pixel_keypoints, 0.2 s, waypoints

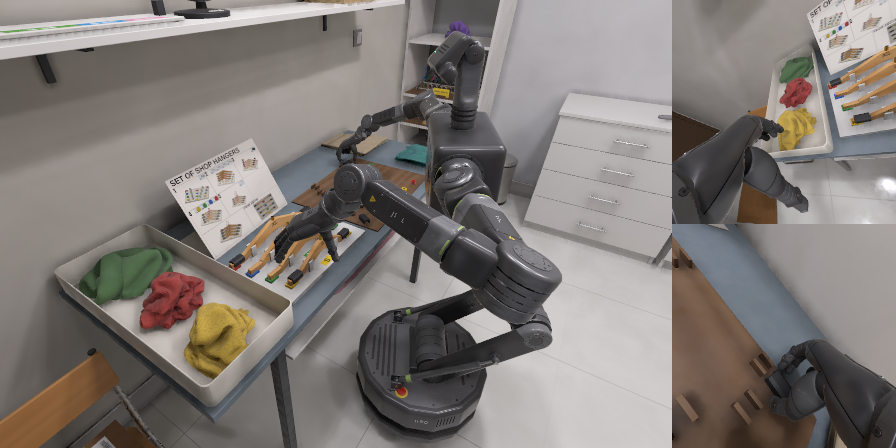R 57 -315 1822, 0 82 57, -98 -12 17, 42, tips 15 18 125, 23 75 126, 6 76 125, -10 40 66, -22 39 59. L -59 67 803, 0 82 57, 99 9 -13, 96, tips 15 12 123, 21 -106 124, 4 -106 125, -13 -107 122, -28 -104 102. Base. Camera 806, 0 -82 -57

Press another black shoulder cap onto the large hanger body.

R511373502515407503506406501t500505500i500494500m500495500r500500500l500500500 L470475500 B500500500
